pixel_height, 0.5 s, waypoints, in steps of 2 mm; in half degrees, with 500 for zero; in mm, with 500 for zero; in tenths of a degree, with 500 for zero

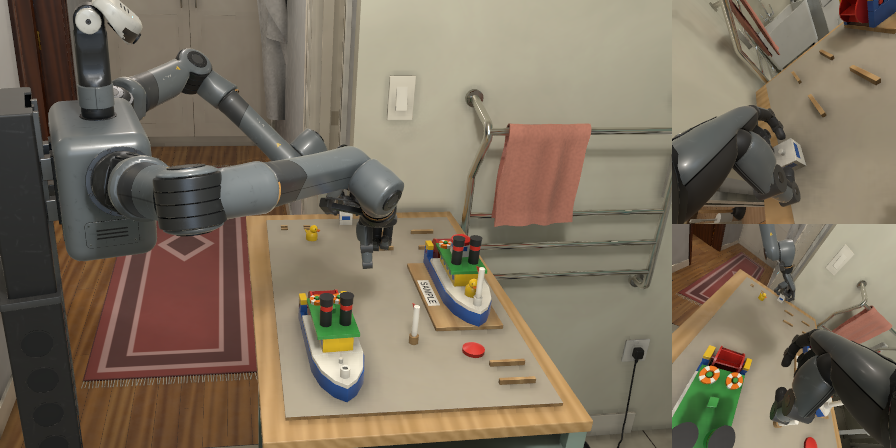R 89 659 1248, 0 100 0, 15 0 99, 18, tips 17 22 108, 26 70 109, 6 44 75, -13 41 67. L 60 812 1792, 0 100 0, -97 0 -23, 26, tips 17 -17 107, 27 -76 109, 6 -44 75, -13 -40 67. Base. Camera 1711, 2 42 91, 100 -4 0

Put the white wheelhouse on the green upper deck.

R367259526500500500501t500500500i500500500m500500500r500500499 L345216447500500500494t500495500i500505500r500500500 B500500500
